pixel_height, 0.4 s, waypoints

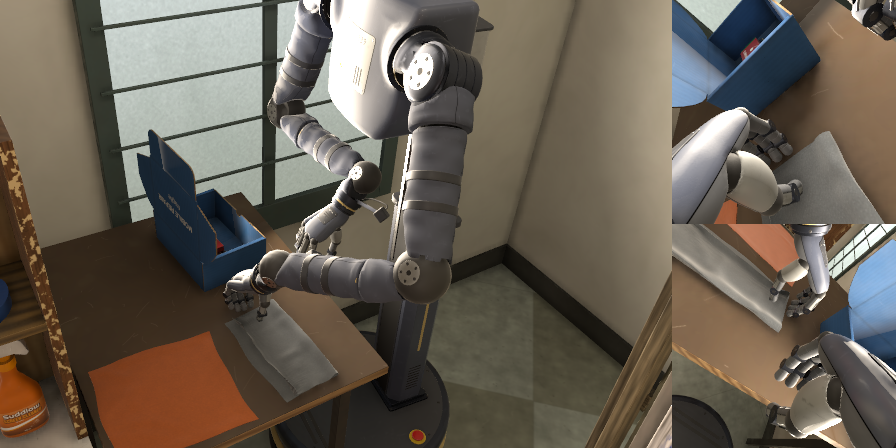R 32 1027 1191, -3 100 2, -85 -2 -52, 26, tips 15 26 125, 21 67 126, 4 67 125, -12 68 122, -27 70 109. L -108 1066 1062, -2 100 -4, 61 -2 -80, 30, tips 15 -24 124, 21 -69 125, 4 -70 125, -13 -70 122, -28 -72 109. Base. Camera 1086, 4 61 79, 100 -7 0

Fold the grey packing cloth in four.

R319259059500500500499t500499500i500500500m500501500l500501500 L253312012500500500499t500500500i500499500m500500500r500500501l500500500 B500500500
